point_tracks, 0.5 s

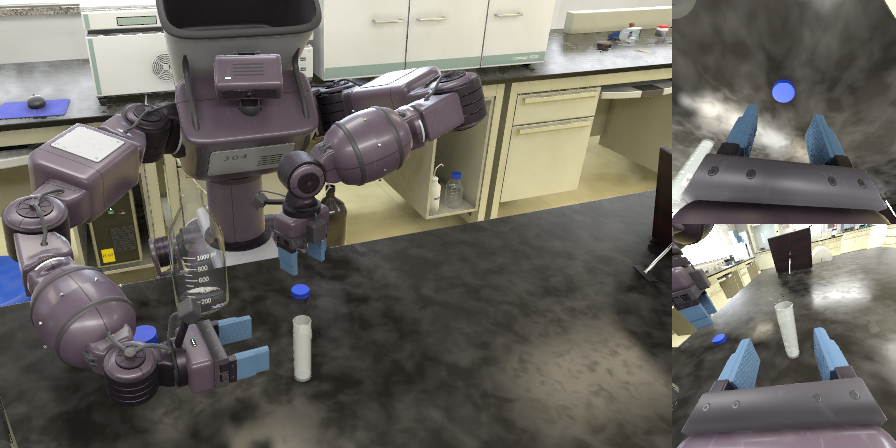R -127 179 892, 89 -16 42, 44 44 -78, 68. L -63 66 1124, -1 88 47, 70 -33 64, 60. Camera 683, 2 -88 -48
0: (170.0, 362.7, 0.842)
1: (241.3, 325.6, 0.927)
2: (260.8, 360.5, 0.858)
10: (300.7, 201.0, 1.067)
11: (316.9, 250.3, 1.149)
12: (286.0, 266.0, 1.098)

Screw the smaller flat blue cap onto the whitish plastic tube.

0: (185.5, 373.4, 0.856)
1: (254.4, 335.9, 0.940)
2: (274.6, 371.1, 0.872)
10: (300.2, 214.3, 1.080)
11: (315.6, 261.9, 1.163)
12: (286.1, 278.5, 1.110)
